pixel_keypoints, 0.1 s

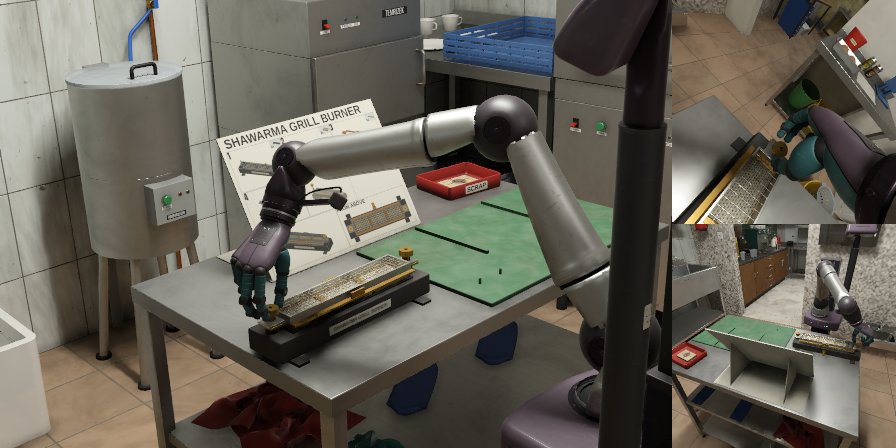R -107 134 1500, 5 92 38, -55 34 -76, 30, tips 15 24 124, 24 69 125, 7 70 125, -10 40 66, -21 40 59. Base. Camera 751, -5 -93 -36

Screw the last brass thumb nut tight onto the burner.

R429519503434612501434629501t500504500i500496500m500495500r500500499l500500500 B500500500
